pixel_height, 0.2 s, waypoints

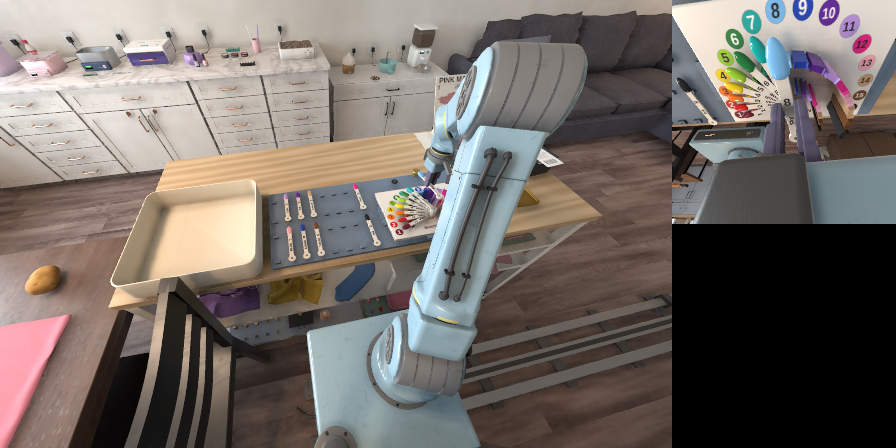R 289 478 546, 0 100 0, 95 1 33, 11. Camera 608, 0 78 62, 100 0 0

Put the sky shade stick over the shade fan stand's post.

R426185113500500500489
